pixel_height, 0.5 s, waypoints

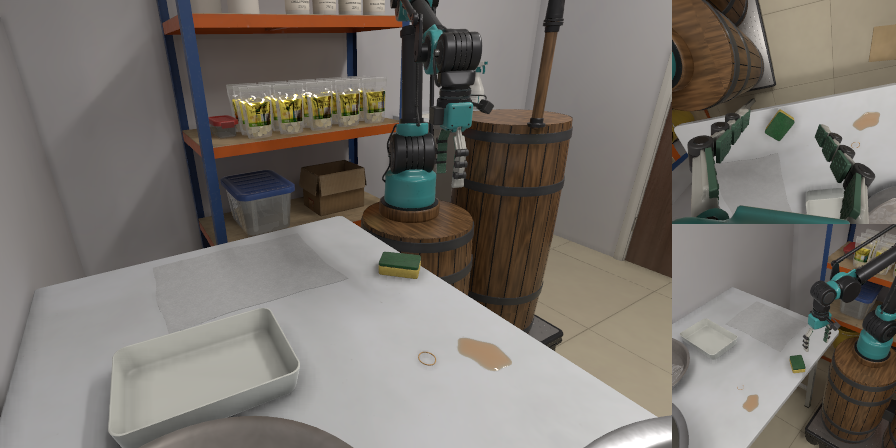R 246 264 862, 1 100 1, 10 0 -100, 95. Camera 498, -1 40 92, 100 3 0

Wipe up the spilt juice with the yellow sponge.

R411214143500537502496
